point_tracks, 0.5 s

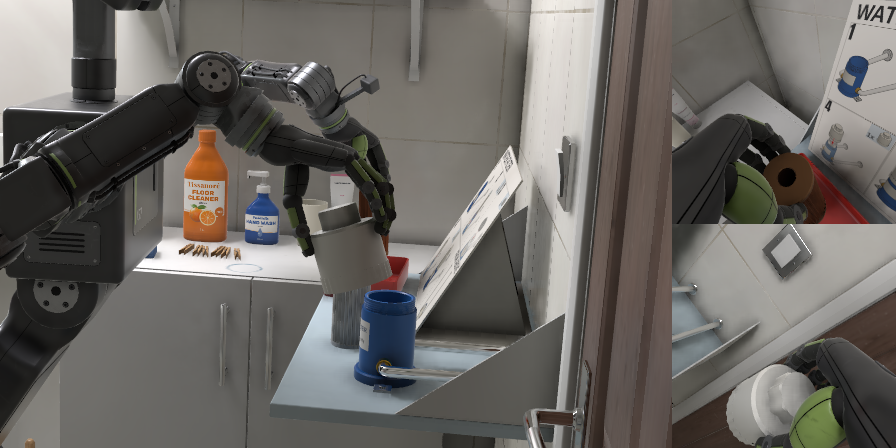R 8 11 1179, 27 96 5, 95 -27 16, 70, tips 16 6 125, 21 92 125, 5 91 125, -13 85 122, -27 86 109. L 69 -68 1889, 26 97 3, -46 15 -87, 49, tips 14 -15 124, 21 -80 126, 4 -80 126, -13 -72 122, -28 -74 109. Base. Camera 498, 5 -98 -20
0: (313.2, 130.2, 1.174)
1: (303.5, 244.2, 1.172)
2: (379.6, 222.3, 1.186)
3: (0.016, 0.006, 0.125)
4: (0.021, 0.092, 0.125)
5: (0.005, 0.091, 0.125)
6: (-0.013, 0.085, 0.122)
7: (-0.027, 0.086, 0.109)
10: (356.0, 120.7, 1.886)
11: (364.7, 187.5, 1.859)
12: (381.3, 182.9, 1.919)
13: (0.014, -0.015, 0.124)
14: (0.021, -0.080, 0.126)
15: (0.004, -0.080, 0.126)
16: (-0.013, -0.072, 0.122)
17: (-0.028, -0.074, 0.109)
base: (0.000, 0.000, 0.000)

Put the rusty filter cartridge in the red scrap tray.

0: (312.9, 130.1, 1.173)
1: (309.6, 242.4, 1.173)
2: (373.1, 224.1, 1.185)
3: (0.017, 0.048, 0.116)
4: (0.019, 0.064, 0.123)
5: (0.006, 0.076, 0.124)
10: (355.4, 125.8, 1.886)
11: (366.0, 192.1, 1.866)
12: (379.1, 188.3, 1.914)
13: (0.017, -0.043, 0.118)
14: (0.020, -0.062, 0.123)
15: (0.005, -0.068, 0.123)
